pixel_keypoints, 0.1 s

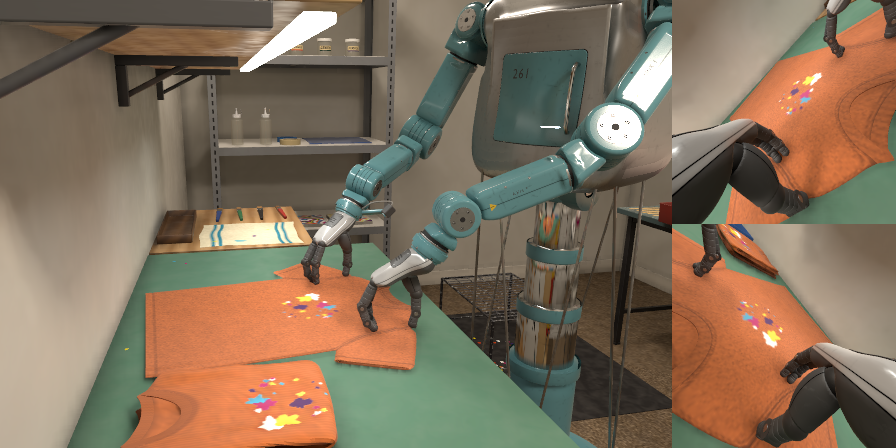R -12 112 1209, -1 97 24, -81 13 -57, 67, tips 15 6 124, 21 88 126, 4 88 126. L 100 172 963, 3 97 24, 100 -3 2, 54, tips 15 -12 125, 21 -81 125, 4 -81 125. Base. Camera 414, 0 -97 -24

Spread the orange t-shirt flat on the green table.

R494495500508569499478579502t500503500i500498500m500497500 L555548500575643500536645500t500497500i500503500m500502500 B500500500
